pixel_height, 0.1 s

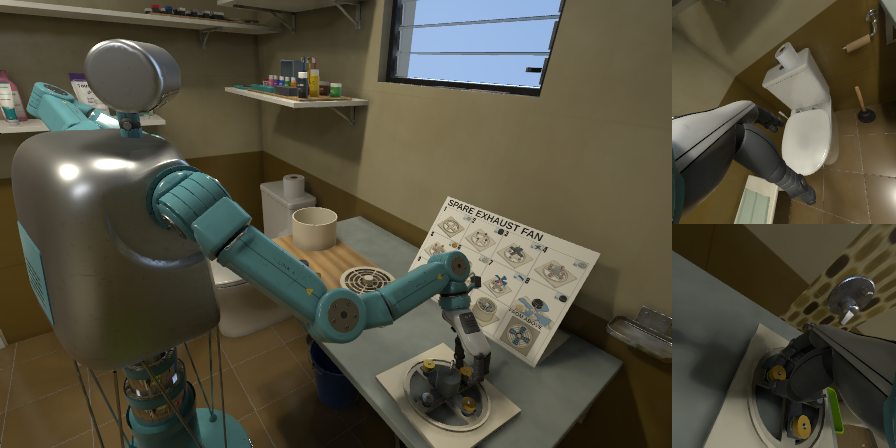R 300 581 532, 1 100 1, 28 0 -96, 18, tips 14 31 124, 24 64 125, 6 63 124. L -540 470 1222, 0 100 0, -28 0 -96, 96, tips 15 12 123, 21 -106 124, 4 -106 125. Base. Camera 627, 2 42 91, 100 -4 0

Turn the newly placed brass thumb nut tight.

R465369047499508500502t500499500i500501500m500501500 L187194157500500500500 B500500500
